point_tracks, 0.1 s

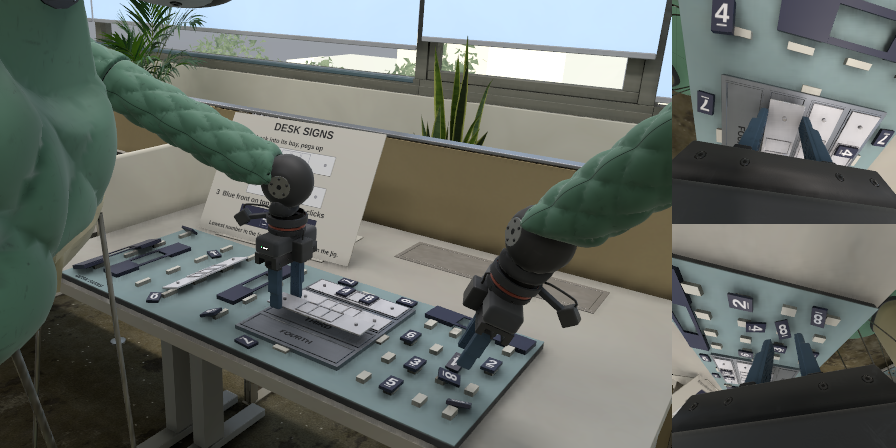R 187 181 945, -34 78 52, -20 48 -85, 30. L -87 125 1155, -3 94 33, 58 -25 77, 44. Camera 560, 3 -94 -34
0: (506.3, 288.5, 0.882)
1: (466.7, 338.6, 0.966)
2: (465.4, 361.1, 0.924)
10: (285.9, 230.2, 1.115)
11: (296.7, 288.7, 1.179)
12: (273.2, 301.0, 1.130)

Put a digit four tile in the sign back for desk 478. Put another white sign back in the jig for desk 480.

0: (505.1, 287.7, 0.884)
1: (465.6, 337.9, 0.968)
2: (464.3, 360.3, 0.925)
10: (285.2, 229.9, 1.115)
11: (295.1, 289.0, 1.177)
12: (273.8, 300.1, 1.133)
